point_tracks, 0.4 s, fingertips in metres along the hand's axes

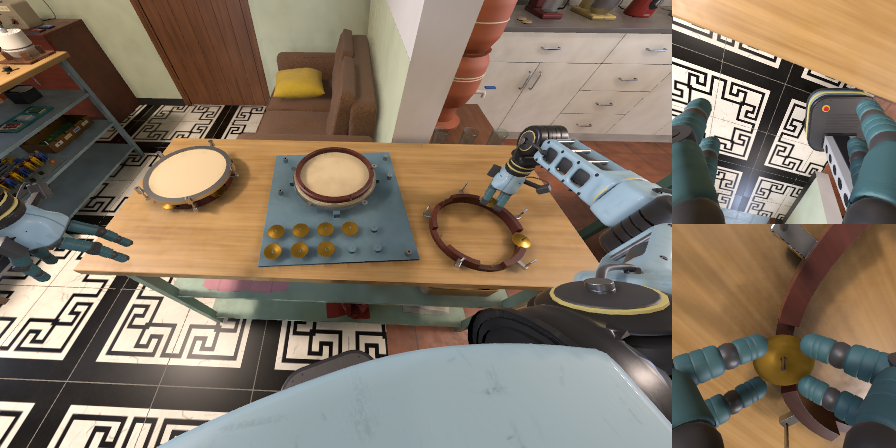R 475 -64 698, 0 58 81, -62 64 -46, 21, tips 19 -18 111, 19 19 111, -19 19 110, -19 -21 109. L -492 67 439, 0 58 81, 95 -25 18, 112, tips 19 66 131, 19 -66 131, -19 -66 131, -19 66 131. Base. Head -18 54. Camera 550, 0 -58 -82
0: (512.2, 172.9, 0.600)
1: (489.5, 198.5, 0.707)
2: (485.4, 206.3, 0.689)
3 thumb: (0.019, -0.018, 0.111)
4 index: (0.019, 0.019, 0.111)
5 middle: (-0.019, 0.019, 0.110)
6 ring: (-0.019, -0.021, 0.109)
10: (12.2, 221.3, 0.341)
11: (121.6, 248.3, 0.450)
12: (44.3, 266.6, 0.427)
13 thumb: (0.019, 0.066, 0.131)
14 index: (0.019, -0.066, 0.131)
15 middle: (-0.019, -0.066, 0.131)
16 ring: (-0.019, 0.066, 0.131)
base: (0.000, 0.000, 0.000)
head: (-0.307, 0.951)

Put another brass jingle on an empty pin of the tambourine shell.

0: (510.0, 175.3, 0.608)
1: (487.1, 201.6, 0.711)
2: (484.5, 206.7, 0.699)
3 thumb: (0.019, -0.012, 0.106)
4 index: (0.019, 0.011, 0.106)
5 middle: (-0.019, 0.013, 0.107)
6 ring: (-0.019, -0.016, 0.107)
10: (12.3, 221.2, 0.341)
11: (121.7, 248.3, 0.450)
12: (44.4, 266.6, 0.427)
